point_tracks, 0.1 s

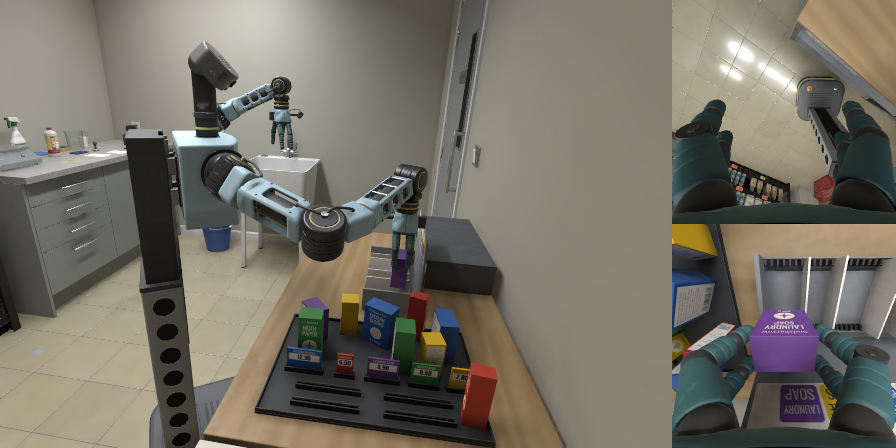R 178 92 1006, -5 94 34, 16 -33 93, 57, tips 19 -36 131, 19 37 131, -19 37 131, -19 -37 131. L -222 -329 1500, -4 94 34, 42 33 -84, 112, tips 19 66 131, 19 -66 131, -19 -66 131, -19 66 131. Base. Camera 1431, 4 -94 -34
0: (404.9, 215.1, 0.966)
1: (400.0, 262.6, 0.970)
2: (400.0, 251.0, 1.042)
3: (0.019, -0.036, 0.131)
4: (0.019, 0.037, 0.131)
5: (-0.019, 0.037, 0.131)
6: (-0.019, -0.037, 0.131)
10: (280.5, 111.7, 1.459)
11: (285.7, 144.6, 1.444)
12: (276.1, 140.1, 1.555)
13: (0.019, 0.066, 0.131)
14: (0.019, -0.066, 0.131)
15: (-0.019, -0.066, 0.131)
16: (-0.019, 0.066, 0.131)
base: (0.000, 0.000, 0.000)

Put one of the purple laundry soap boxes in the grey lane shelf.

0: (404.7, 216.1, 0.967)
1: (399.8, 262.3, 0.978)
2: (399.8, 252.8, 1.036)
3: (0.019, -0.028, 0.130)
4: (0.019, 0.024, 0.129)
5: (-0.019, 0.024, 0.129)
6: (-0.019, -0.024, 0.129)
10: (280.6, 111.7, 1.459)
11: (285.8, 144.7, 1.444)
12: (276.1, 140.2, 1.556)
